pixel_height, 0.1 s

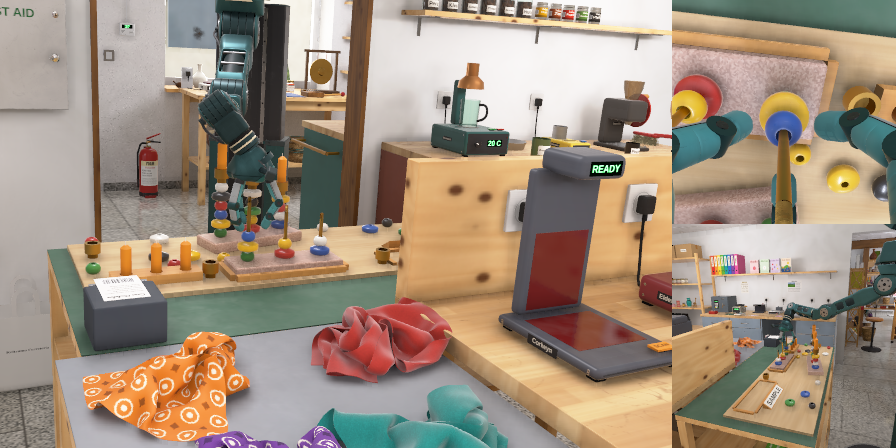R -159 399 1485, 0 100 0, -100 0 -4, 48, tips 0 -33 152, 28 16 152, -28 16 152. Base. Camera 525, 2 26 97, 100 -6 0

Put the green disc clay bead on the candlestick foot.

R251197177500502500507t500497500i503502500m497502500 B500500500
